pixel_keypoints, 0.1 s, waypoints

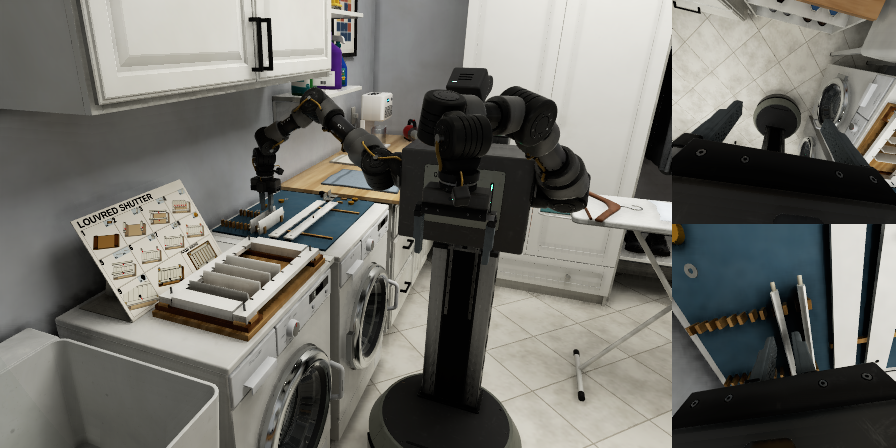R -275 -64 1854, -1 93 36, 93 14 -35, 23. L 210 49 849, 0 93 37, -91 -15 38, 110. Base. Camera 692, 0 -93 -37

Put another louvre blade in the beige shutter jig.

R429439504426480504435482504 L619445500 B500500500
